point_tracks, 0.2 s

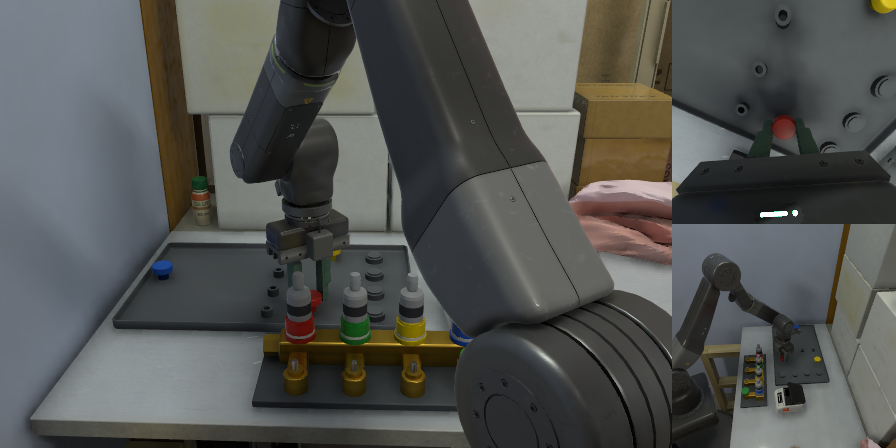R -39 105 891, 1 92 39, 86 -21 47, 32. Base. Camera 1228, -1 -92 -39
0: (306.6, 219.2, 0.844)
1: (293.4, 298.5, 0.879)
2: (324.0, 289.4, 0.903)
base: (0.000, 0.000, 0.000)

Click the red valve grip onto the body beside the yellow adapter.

0: (306.5, 196.6, 0.829)
1: (296.2, 277.4, 0.866)
2: (321.5, 270.4, 0.886)
